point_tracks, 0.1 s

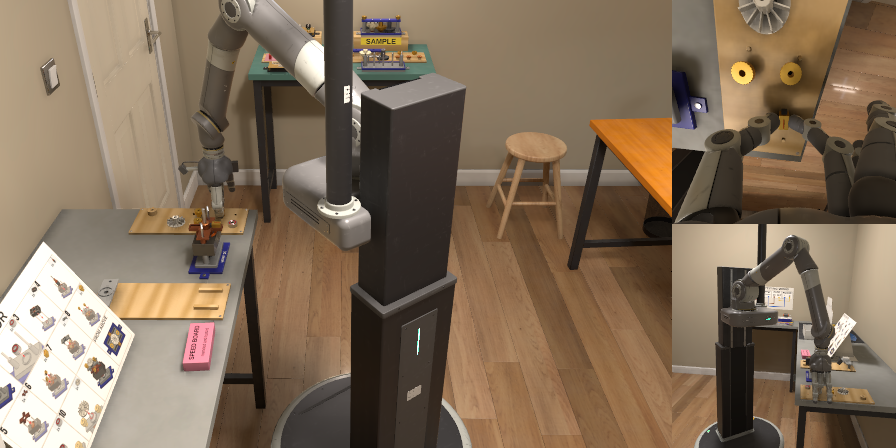R -342 -47 1951, 0 84 54, -9 -53 84, 10, tips 0 -18 176, 30 112 167, 0 15 178, -30 113 167. Base. Camera 1863, -1 -84 -54
0: (215.0, 171.3, 1.887)
1: (218.9, 209.8, 1.939)
2: (219.4, 204.7, 1.963)
3: (0.000, -0.018, 0.176)
4: (0.030, 0.112, 0.167)
5: (0.000, 0.015, 0.178)
6: (-0.030, 0.113, 0.167)
base: (0.000, 0.000, 0.000)

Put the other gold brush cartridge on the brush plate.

0: (213.5, 167.9, 1.870)
1: (218.0, 206.0, 1.926)
2: (217.5, 202.6, 1.943)
3: (0.000, -0.012, 0.174)
4: (0.030, 0.106, 0.170)
5: (0.000, 0.006, 0.175)
6: (-0.030, 0.106, 0.171)
